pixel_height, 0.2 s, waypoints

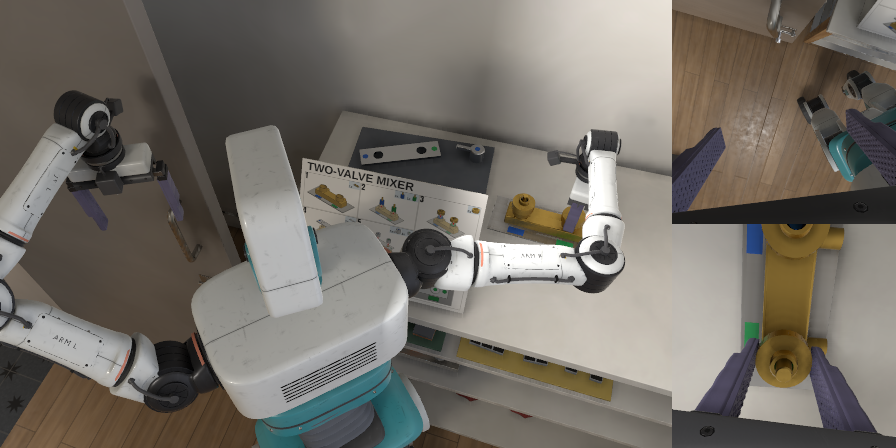R 474 1272 894, 0 100 1, 45 -1 89, 53. L -426 894 671, 0 100 0, 100 0 9, 128. Base. Camera 1337, -6 81 58, 100 8 0

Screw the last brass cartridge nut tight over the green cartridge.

R572217065499537501490 L140216444 B500500500
